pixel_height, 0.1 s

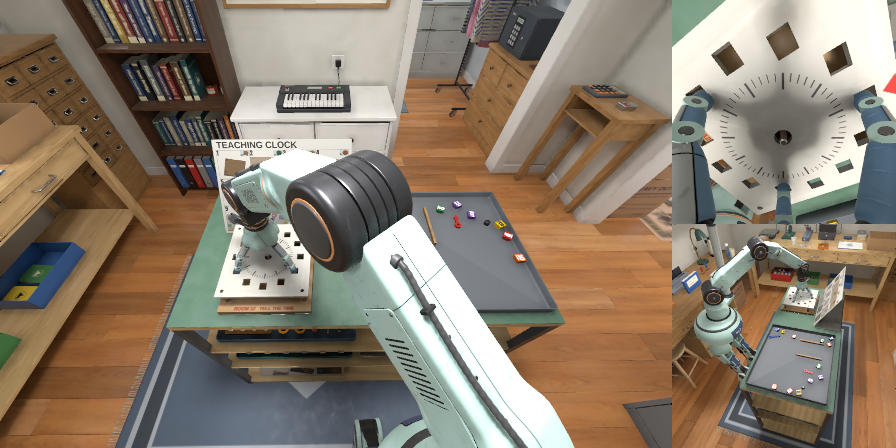R -192 630 407, -1 100 0, 86 1 51, 142, tips 0 -87 144, 75 43 144, -75 43 144. Base. Head 0 50. Camera 702, 0 77 64, 100 0 0

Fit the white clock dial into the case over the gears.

R268257066500500500500t498516505i481491506m521486507 E500500
